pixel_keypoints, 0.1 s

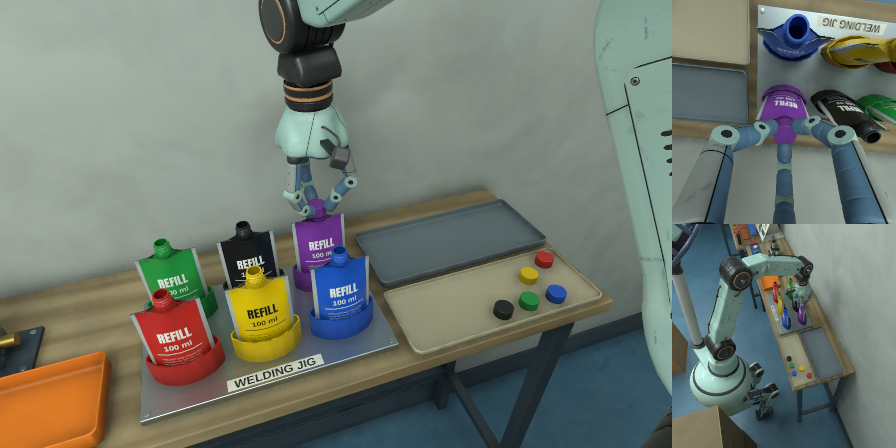R -27 -31 631, 4 80 60, -99 -3 11, 21, tips 0 -16 146, 16 9 146, -17 11 145. Camera 523, -4 -79 -61

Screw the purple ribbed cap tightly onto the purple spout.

R473353504488471497473464509t500519490i476488486m524485485
